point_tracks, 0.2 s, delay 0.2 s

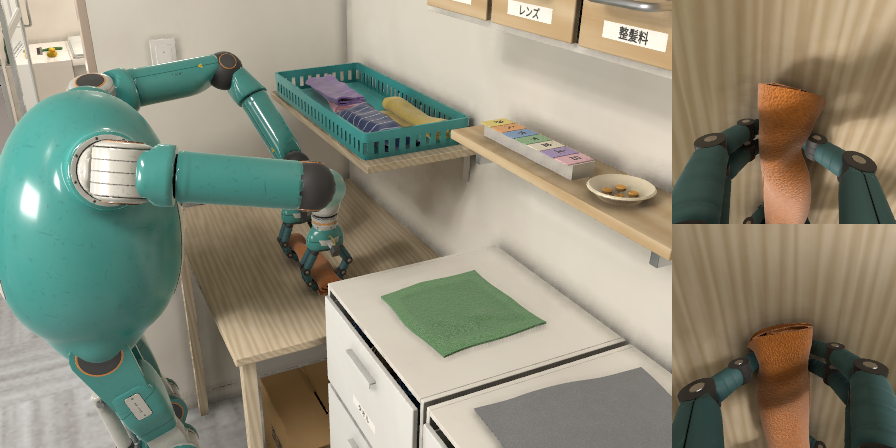R -24 132 1680, 1 89 46, -92 19 -34, 49, tips 0 -33 145, 12 33 146, -12 33 146. L -89 73 1806, 4 91 40, 92 -19 35, 20, tips 0 19 143, 12 -19 145, -12 -19 145. Base. Camera 868, -3 -90 -43
0: (324.0, 234.0, 1.625)
1: (338.3, 275.1, 1.692)
2: (311.6, 281.3, 1.669)
3: (0.000, -0.033, 0.145)
4: (0.012, 0.033, 0.146)
5: (-0.012, 0.033, 0.146)
10: (297.5, 208.3, 1.758)
11: (307.5, 249.8, 1.813)
12: (292.7, 253.0, 1.799)
13: (0.000, 0.019, 0.143)
14: (0.012, -0.019, 0.145)
15: (-0.012, -0.019, 0.145)
base: (0.000, 0.000, 0.000)

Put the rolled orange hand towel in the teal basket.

0: (323.0, 234.3, 1.624)
1: (330.1, 277.1, 1.685)
2: (317.9, 279.9, 1.674)
3: (0.000, -0.013, 0.140)
4: (0.012, 0.014, 0.143)
5: (-0.012, 0.014, 0.143)
10: (295.7, 208.9, 1.757)
11: (305.0, 250.6, 1.812)
12: (292.2, 253.5, 1.799)
13: (0.000, 0.017, 0.144)
14: (0.012, -0.016, 0.145)
15: (-0.012, -0.015, 0.145)
